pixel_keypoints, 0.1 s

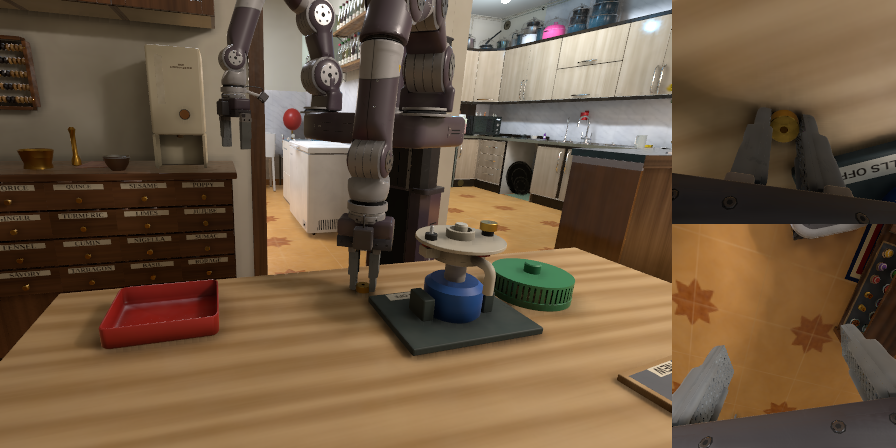R -287 -230 1064, -3 96 28, 70 22 -68, 94. L 50 107 683, -3 96 28, 98 9 -19, 24. Base. Camera 305, 3 -96 -27

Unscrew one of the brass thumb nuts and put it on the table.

R398313500 L529491501542587498510582502 B500500500
